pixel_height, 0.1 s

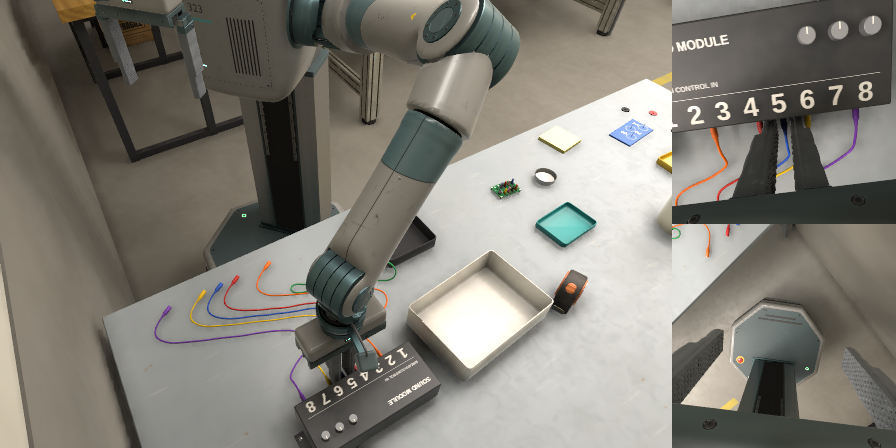R -307 461 750, 0 100 0, -95 0 32, 128. L 2 763 354, 0 100 0, -86 0 -51, 14. Camera 793, -1 74 67, 100 1 0

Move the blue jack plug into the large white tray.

R163081331500500500500 L340371027500500500500
